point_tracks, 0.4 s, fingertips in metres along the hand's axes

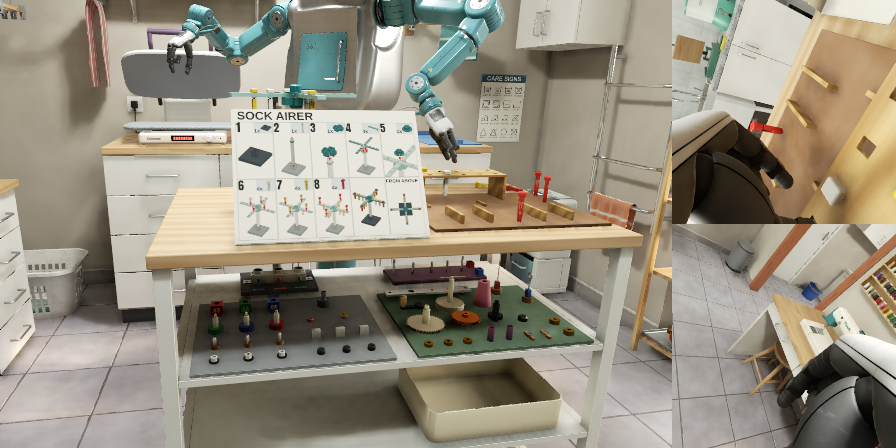R -546 -540 1783, -5 97 23, -59 15 -79, 27, tips 15 18 124, 15 76 125, 6 44 75. L 319 -187 1422, 39 86 32, -19 -27 94, 18, tips 15 -24 125, 15 -70 126, 7 -43 74. Base. Camera 1208, 2 -96 -27
0: (178.5, 32.7, 1.756)
1: (184.6, 69.5, 1.802)
2: (173.4, 68.3, 1.765)
3 thumb: (0.015, 0.018, 0.124)
4 index: (0.015, 0.076, 0.125)
5 middle: (0.006, 0.044, 0.075)
10: (435.1, 116.0, 1.384)
11: (446.6, 155.0, 1.440)
12: (452.1, 156.9, 1.405)
13 thumb: (0.015, -0.024, 0.125)
14 index: (0.015, -0.070, 0.126)
15 middle: (0.007, -0.043, 0.074)
base: (0.000, 0.000, 0.000)

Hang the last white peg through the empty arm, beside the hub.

0: (178.5, 32.7, 1.756)
1: (184.5, 69.5, 1.802)
2: (173.4, 68.3, 1.765)
3 thumb: (0.015, 0.017, 0.124)
10: (434.8, 117.3, 1.383)
11: (446.3, 156.2, 1.440)
12: (451.7, 158.1, 1.405)
